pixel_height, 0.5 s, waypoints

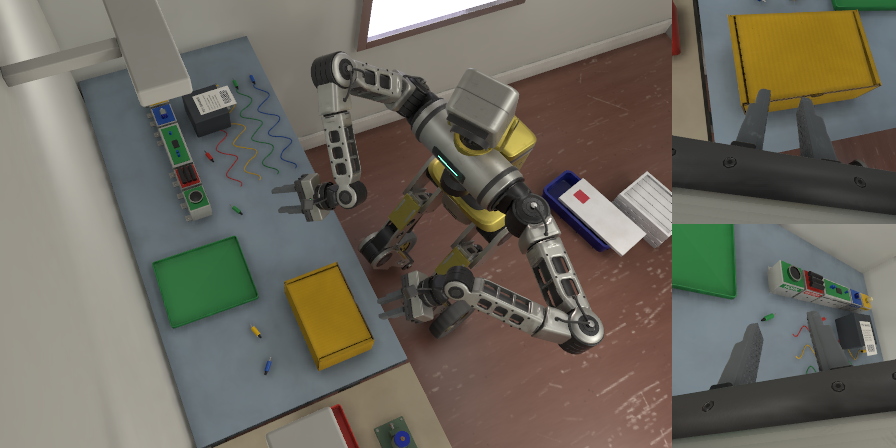R -59 1374 801, -83 52 20, -32 -74 60, 44. L 202 1403 524, -71 70 -4, -6 0 100, 27. Base. Camera 1575, 5 88 47, 100 -6 0

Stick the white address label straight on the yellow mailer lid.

R261165212513474504500 L362332194501545505480 B500500500
